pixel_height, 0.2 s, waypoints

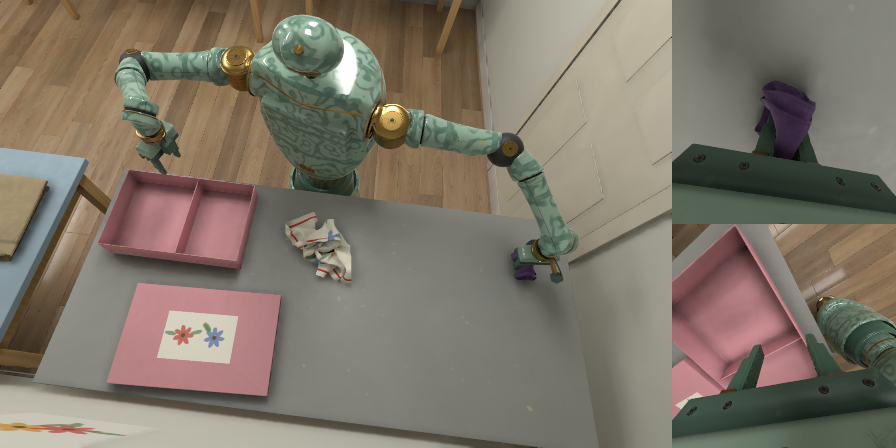R -454 931 632, -2 100 -1, 42 2 91, 59. L 657 1097 379, 0 100 -1, -100 0 2, 19. Base. Camera 1112, 4 90 43, 100 -5 0

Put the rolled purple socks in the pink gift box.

R169161181 L520260056499500501490 B500500500
